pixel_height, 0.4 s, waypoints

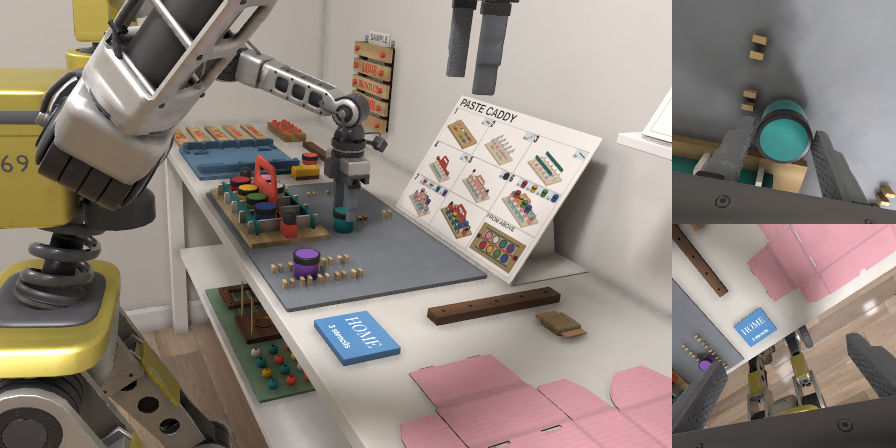R 146 80 648, 0 100 0, 4 0 -100, 110. L 42 435 1166, 0 100 0, 41 0 -91, 53. Base. Camera 487, 2 37 93, 100 -6 0

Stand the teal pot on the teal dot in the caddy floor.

R468072408 L343204063499500501492 B499500500
